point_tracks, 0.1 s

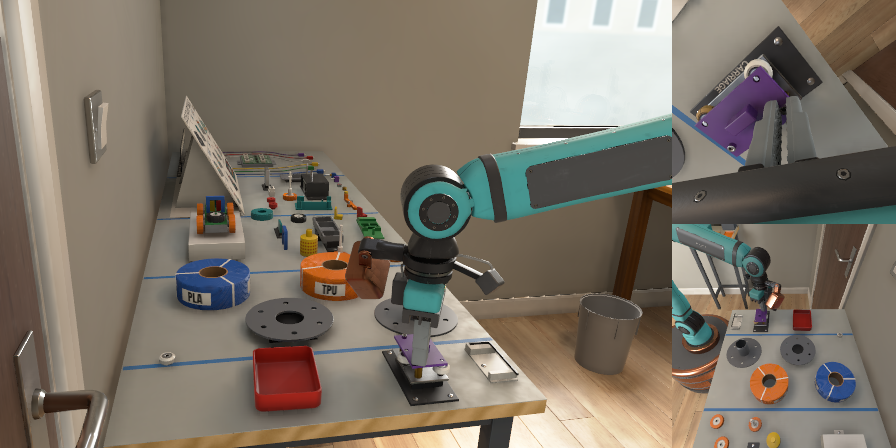R 119 183 819, -4 94 33, -26 31 -91, 7. Base. Camera 494, 4 -95 -32
0: (426.7, 274.6, 0.780)
1: (420.5, 347.7, 0.832)
2: (418.0, 357.4, 0.807)
base: (0.000, 0.000, 0.000)

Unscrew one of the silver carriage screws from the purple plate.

0: (426.8, 274.7, 0.780)
1: (415.6, 349.0, 0.828)
2: (422.8, 356.4, 0.810)
